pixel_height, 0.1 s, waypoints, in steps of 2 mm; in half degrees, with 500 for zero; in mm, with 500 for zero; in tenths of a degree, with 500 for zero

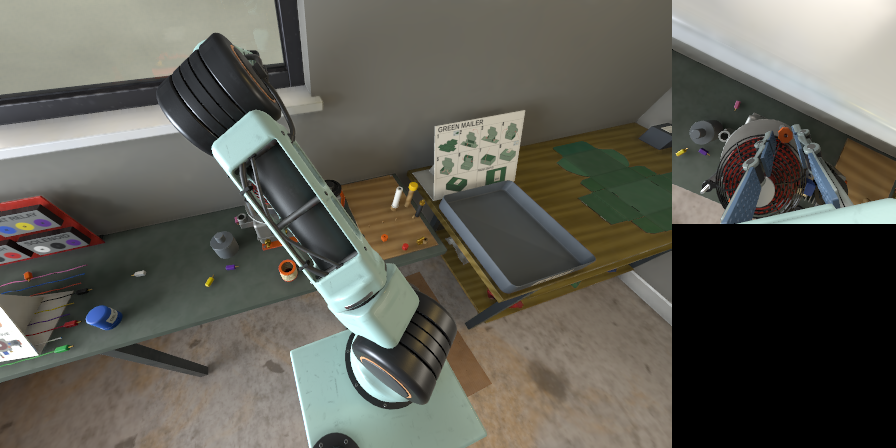R -226 484 648, -10 97 21, 53 -12 84, 31. Base. Camera 1539, 0 79 61, 100 0 0

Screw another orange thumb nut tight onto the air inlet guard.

R265154529505450489500 B500500500
